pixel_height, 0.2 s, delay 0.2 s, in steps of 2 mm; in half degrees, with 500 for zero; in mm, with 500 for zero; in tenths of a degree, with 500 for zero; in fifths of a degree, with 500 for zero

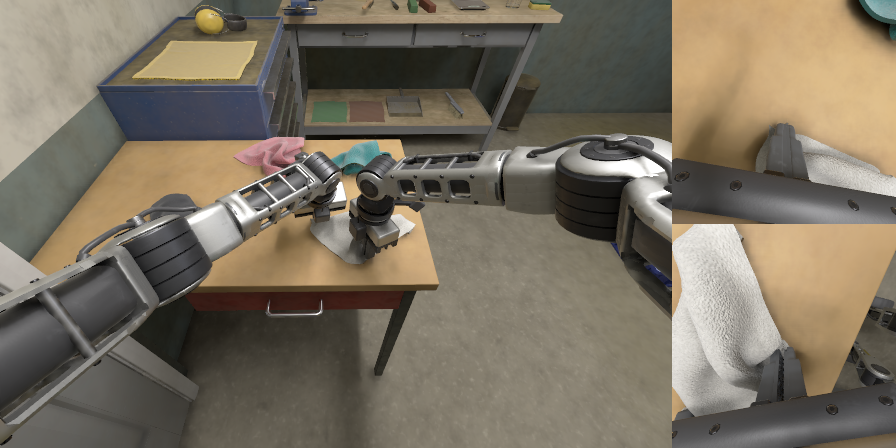R 72 533 388, 0 100 1, 45 1 -90, 3. L -44 530 491, -8 93 37, 97 -1 23, 0. Base. Head 0 49. Camera 1348, 0 75 66, 100 0 0

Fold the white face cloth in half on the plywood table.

R369247415499500500498 L315211416499500501501 B500500500 E499501
